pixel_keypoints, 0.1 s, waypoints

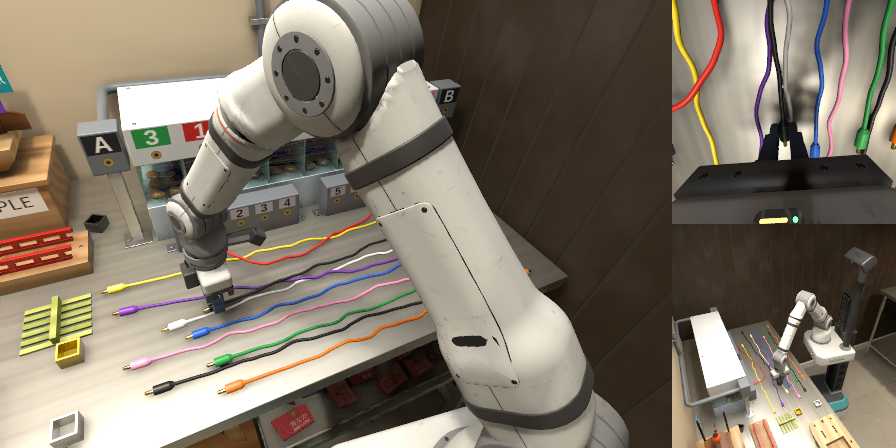R -225 149 717, -7 75 65, 49 60 -63, 13. Base. Camera 615, 7 -75 -65

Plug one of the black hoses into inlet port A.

R368530481377592479379605489 B501500500
